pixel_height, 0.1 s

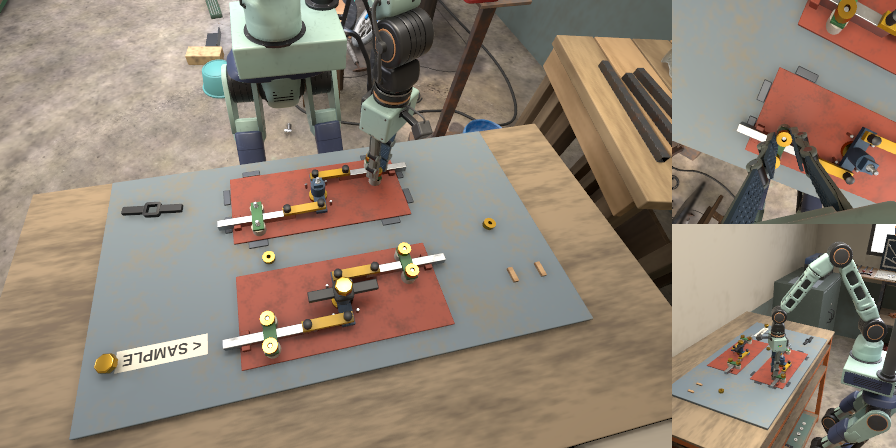R 104 549 482, 0 100 0, -62 0 -78, 24. Base. Camera 615, 2 85 52, 100 -2 0

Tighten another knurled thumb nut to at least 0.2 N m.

R377166066500561500489 B500500500
